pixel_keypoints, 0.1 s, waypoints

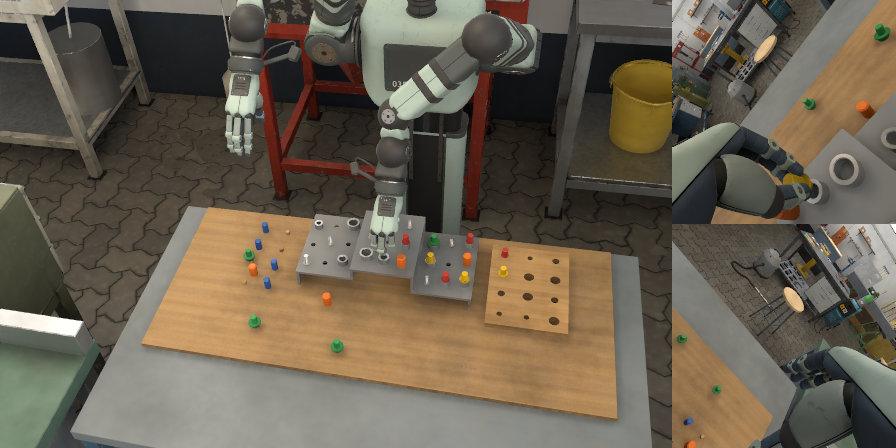R -156 -169 1381, 7 70 71, -23 70 -67, 81, tips 13 -10 103, 18 89 104, 3 90 105, -11 90 102. L 95 45 1516, 7 70 71, 22 -71 67, 6, tips 15 -29 105, 20 -47 106, 6 -48 105, -8 -35 50. Base. Camera 2103, -7 -70 -71

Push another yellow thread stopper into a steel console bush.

R407287500 L542469500545526498543536501t500494498i499504498m500502499r500500500 B500500500
